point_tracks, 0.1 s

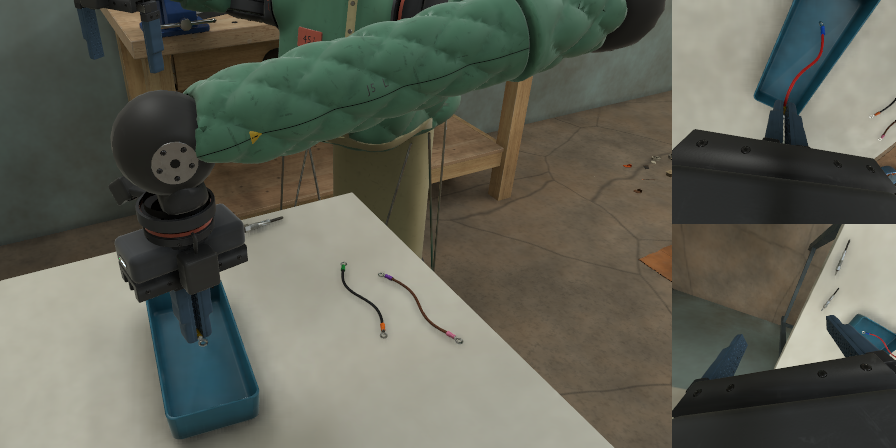R -306 -243 888, 0 83 55, 87 28 -41, 110. L -145 105 632, -1 84 55, 81 -31 49, 5. Camera 553, 0 -84 -55
0: (107.5, -32.6, 0.822)
1: (92.5, 48.3, 0.915)
2: (157.6, 62.9, 0.861)
10: (179.0, 228.3, 0.567)
11: (205.5, 320.2, 0.638)
12: (183.3, 329.7, 0.626)

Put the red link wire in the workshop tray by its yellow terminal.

0: (107.5, -32.5, 0.822)
1: (92.6, 48.5, 0.915)
2: (157.6, 63.0, 0.861)
10: (186.3, 269.5, 0.594)
11: (208.7, 354.2, 0.665)
12: (191.6, 361.9, 0.655)
